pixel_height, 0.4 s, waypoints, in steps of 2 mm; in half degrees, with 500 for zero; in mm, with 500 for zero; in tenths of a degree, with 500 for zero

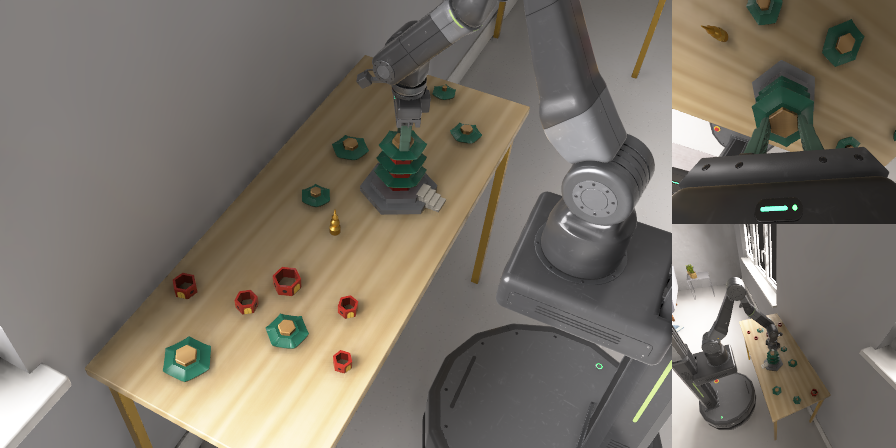R 142 996 1148, 0 100 0, -2 0 100, 39. Base. Camera 1852, 0 74 67, 100 0 0

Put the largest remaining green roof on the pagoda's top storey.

R403137428500500500515 B500500500
